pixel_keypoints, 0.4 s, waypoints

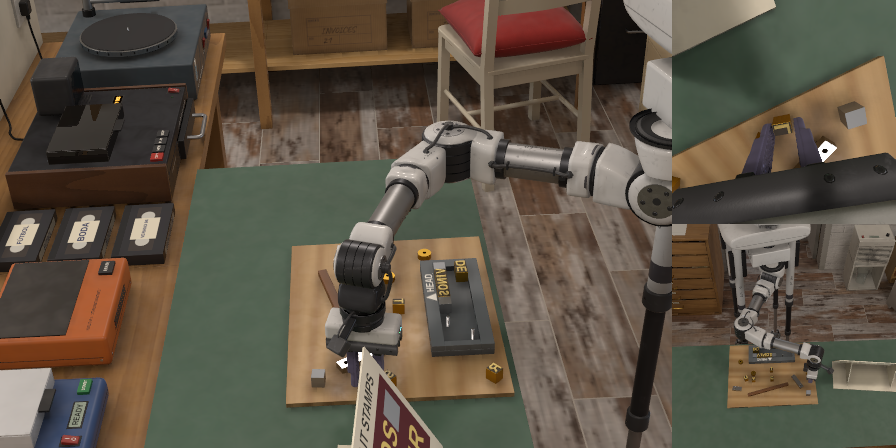R 48 245 1665, 6 83 55, -97 -8 22, 25. Base. Camera 1150, -5 -83 -55

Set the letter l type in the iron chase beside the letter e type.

R526638499535728501524725497 B500500500
